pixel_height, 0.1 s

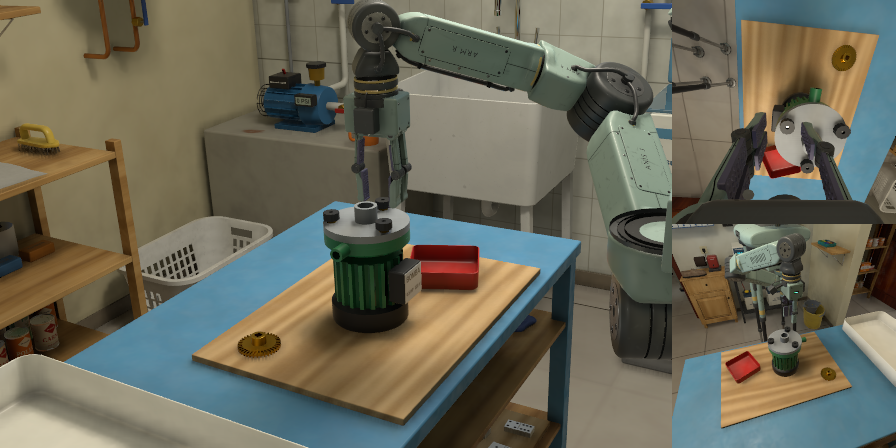R 43 417 1192, 0 100 0, -89 0 46, 44. Base. Camera 676, -2 37 93, 100 6 0

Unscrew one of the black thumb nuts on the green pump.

R380189253500534500500 B500500500
